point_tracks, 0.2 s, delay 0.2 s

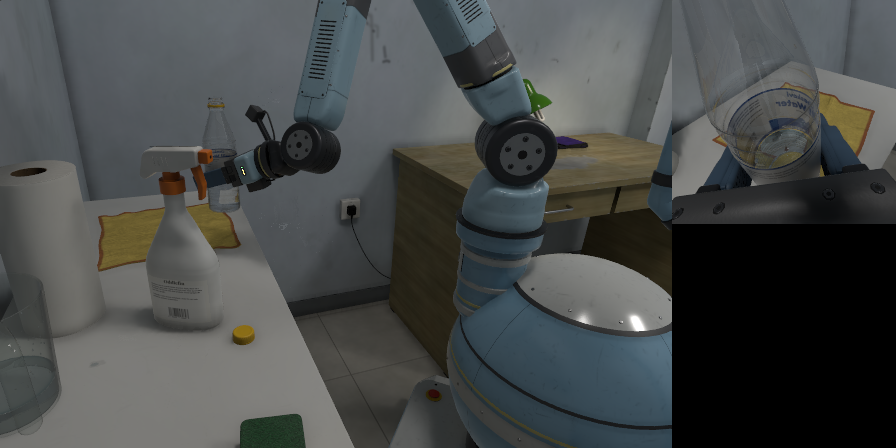R -240 -92 888, -88 17 44, 35 -37 86, 60. Camera 419, 2 -92 -40
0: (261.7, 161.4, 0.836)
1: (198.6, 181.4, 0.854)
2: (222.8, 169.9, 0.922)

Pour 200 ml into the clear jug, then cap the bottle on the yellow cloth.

0: (235.7, 163.8, 0.915)
1: (179.7, 181.4, 0.937)
2: (202.1, 171.6, 1.000)
